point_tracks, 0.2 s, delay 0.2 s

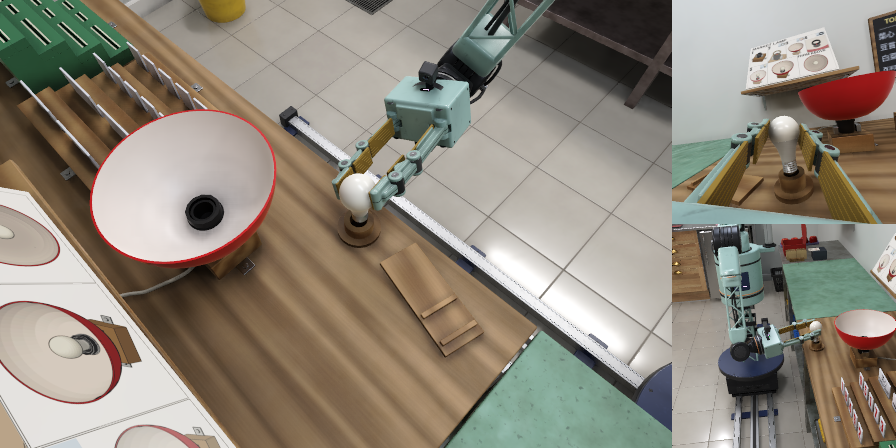R 41 -55 684, -57 67 -48, -79 -26 56, 54. Camera 670, -7 -50 -86
0: (403.0, 138.2, 0.742)
1: (383.6, 190.9, 0.663)
2: (342.7, 180.1, 0.704)

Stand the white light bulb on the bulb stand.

0: (402.4, 142.3, 0.750)
1: (381.9, 194.6, 0.673)
2: (343.8, 184.3, 0.712)
